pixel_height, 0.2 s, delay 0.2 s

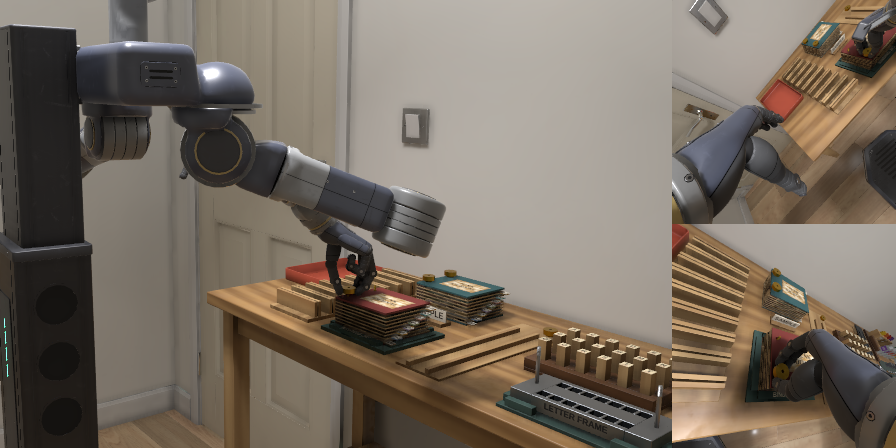R 31 368 1368, 0 100 0, 96 0 29, 18, tips 15 29 124, 24 62 125, 6 63 125, -10 43 56, -22 42 51. L -266 184 1586, -10 99 -7, -92 -12 -37, 96, tips 15 12 123, 21 -106 124, 4 -106 125, -13 -107 122, -28 -104 102. Base. Camera 443, 0 18 98, 100 -2 0

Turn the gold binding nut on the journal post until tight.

R348286076500492500501t500499500i500501500m500501500r500500500l501499500 L210175259 B500500500
